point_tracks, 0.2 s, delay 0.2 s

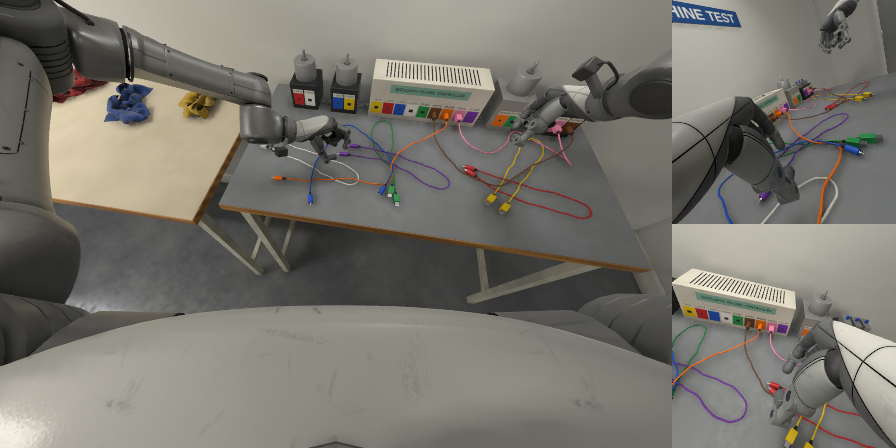R 404 -205 511, -32 35 88, 43 -77 46, 13, tips 16 30 123, 18 72 124, 7 47 80, -11 43 71. L 12 -205 646, 54 42 73, -74 65 17, 13, tips 16 -30 122, 18 -72 123, 7 -47 80, -11 -43 71. Base. Head 0 62. Camera 1391, 0 -47 -88
0: (579.8, 86.3, 0.405)
1: (511.7, 137.3, 0.503)
2: (512.7, 128.7, 0.518)
3: (0.016, 0.030, 0.123)
4: (0.018, 0.072, 0.124)
5: (0.007, 0.047, 0.080)
6: (-0.011, 0.043, 0.071)
10: (314.0, 120.7, 0.558)
11: (335.0, 156.1, 0.648)
12: (343.7, 147.8, 0.643)
13: (0.016, -0.030, 0.122)
14: (0.018, -0.072, 0.123)
15: (0.007, -0.047, 0.080)
16: (-0.011, -0.043, 0.071)
base: (0.000, 0.000, 0.000)
head: (-0.001, 1.081)

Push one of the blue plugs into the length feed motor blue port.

0: (579.8, 86.5, 0.405)
1: (511.7, 137.3, 0.503)
2: (512.6, 128.9, 0.518)
4: (0.018, 0.071, 0.123)
10: (308.1, 124.0, 0.555)
11: (314.0, 168.8, 0.634)
12: (325.6, 166.2, 0.632)
14: (0.017, -0.072, 0.123)
